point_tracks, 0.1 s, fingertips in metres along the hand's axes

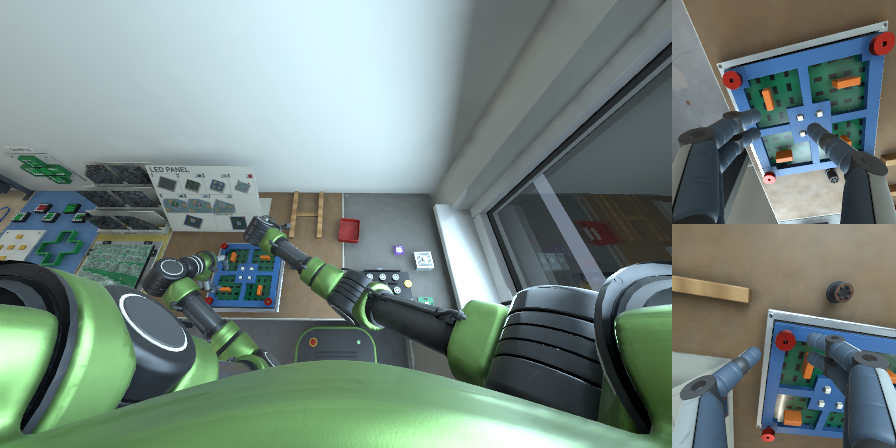R -247 74 903, 0 50 87, 24 84 -49, 50, tips 0 -34 145, 12 33 147, -12 33 147. L -409 186 792, 0 50 87, 31 -82 47, 50, tips 0 34 146, 12 -33 146, -12 -33 146. Base. Head 0 60. Camera 1756, 0 -50 -87
0: (265.7, 227.0, 0.799)
1: (272.9, 233.9, 0.920)
2: (274.6, 249.2, 0.886)
3 thumb: (0.000, -0.034, 0.145)
4 index: (0.012, 0.033, 0.147)
5 middle: (-0.012, 0.033, 0.147)
10: (202.0, 264.2, 0.688)
11: (224.8, 266.4, 0.809)
12: (213.7, 285.0, 0.776)
13 thumb: (0.000, 0.034, 0.146)
14 index: (0.012, -0.033, 0.146)
15 middle: (-0.012, -0.033, 0.146)
base: (0.000, 0.000, 0.000)
head: (0.000, 1.049)

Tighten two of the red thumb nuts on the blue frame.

0: (264.1, 224.5, 0.782)
1: (271.7, 231.9, 0.903)
2: (273.4, 247.5, 0.868)
4 index: (0.012, 0.033, 0.146)
10: (202.0, 264.1, 0.688)
11: (224.8, 266.4, 0.809)
12: (213.7, 285.0, 0.776)
15 middle: (-0.012, -0.034, 0.146)
head: (-0.001, 1.049)
